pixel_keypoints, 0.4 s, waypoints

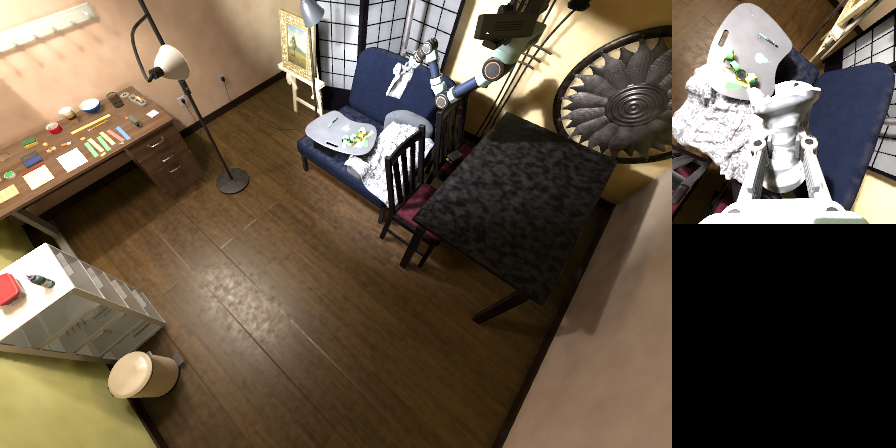R 440 -993 1814, -42 10 90, 13 -98 17, 19. Base. Camera 2246, -1 -51 -86

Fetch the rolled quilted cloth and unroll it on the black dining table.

R579253500566272501567268499 B539596612
